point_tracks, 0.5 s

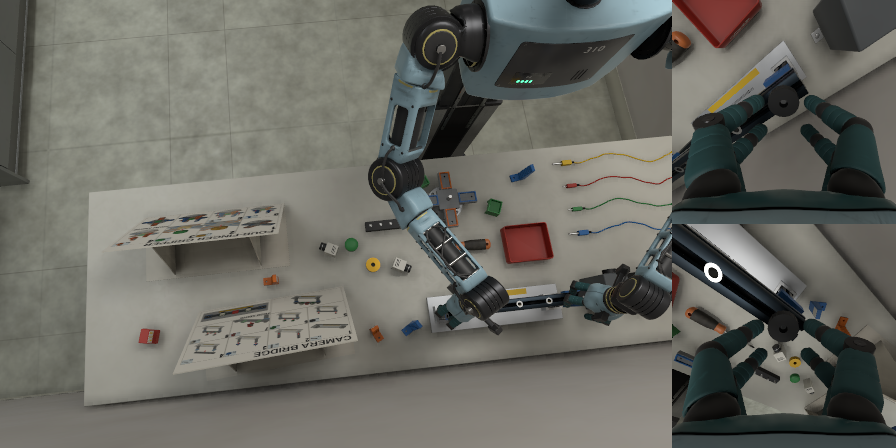R 290 199 1092, -1 24 97, -72 67 -18, 40, tips 18 -28 131, 19 28 131, -19 28 131, -19 -28 131. L 602 196 1096, -2 23 97, 85 51 -11, 40, tips 19 28 131, 19 -28 131, -19 -27 131, -19 28 131. Base. Camera 1315, 1 -24 -97
0: (468.8, 300.8, 0.976)
1: (462.0, 295.7, 1.098)
2: (445.6, 313.0, 1.087)
3: (0.018, -0.028, 0.131)
4: (0.019, 0.028, 0.131)
5: (-0.019, 0.028, 0.131)
6: (-0.019, -0.028, 0.131)
10: (610.7, 299.6, 0.979)
11: (591.8, 309.3, 1.092)
12: (569.4, 296.4, 1.099)
13: (0.019, 0.028, 0.131)
14: (0.019, -0.028, 0.131)
15: (-0.019, -0.027, 0.131)
16: (-0.019, 0.028, 0.131)
base: (0.000, 0.000, 0.000)

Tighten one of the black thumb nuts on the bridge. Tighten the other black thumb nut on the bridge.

0: (467.3, 311.0, 0.971)
1: (446.8, 301.9, 1.094)
2: (458.6, 324.5, 1.081)
3: (0.018, -0.029, 0.131)
6: (-0.019, -0.027, 0.131)
10: (620.7, 298.4, 0.980)
11: (597.7, 293.8, 1.101)
12: (581.6, 310.2, 1.091)
13: (0.019, 0.029, 0.131)
15: (-0.019, -0.027, 0.130)
16: (-0.019, 0.027, 0.131)
